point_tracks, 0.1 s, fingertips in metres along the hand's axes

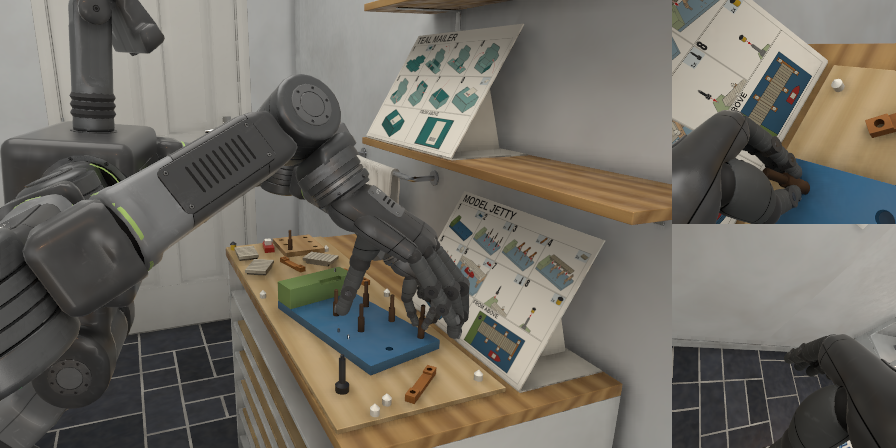R 65 91 563, 0 96 28, 97 7 -24, 96, tips 15 -12 123, 21 106 124, 4 106 125, -13 107 122, -28 104 102. L 172 193 1067, 0 96 28, -98 -5 18, 5, tips 14 -34 124, 24 -52 126, 7 -55 126, -10 -43 56, -22 -42 51. Base. Camera 1295, 0 -96 -27
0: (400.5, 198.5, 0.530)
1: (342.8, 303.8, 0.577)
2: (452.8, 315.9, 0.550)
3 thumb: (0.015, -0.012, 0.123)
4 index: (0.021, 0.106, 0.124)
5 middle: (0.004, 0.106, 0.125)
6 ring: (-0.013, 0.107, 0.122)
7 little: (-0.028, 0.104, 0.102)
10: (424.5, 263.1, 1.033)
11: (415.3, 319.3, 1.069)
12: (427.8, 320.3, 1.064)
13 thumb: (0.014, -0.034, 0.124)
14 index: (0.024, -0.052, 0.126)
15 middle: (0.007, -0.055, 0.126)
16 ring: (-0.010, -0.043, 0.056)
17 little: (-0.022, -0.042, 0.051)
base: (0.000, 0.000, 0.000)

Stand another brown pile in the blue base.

0: (400.3, 198.4, 0.530)
1: (342.7, 303.8, 0.577)
2: (452.7, 315.8, 0.550)
10: (424.1, 267.6, 1.035)
11: (416.1, 323.6, 1.070)
12: (426.2, 324.5, 1.067)
13 thumb: (0.014, -0.035, 0.124)
14 index: (0.024, -0.052, 0.125)
15 middle: (0.007, -0.054, 0.126)
16 ring: (-0.010, -0.044, 0.056)
17 little: (-0.021, -0.041, 0.052)
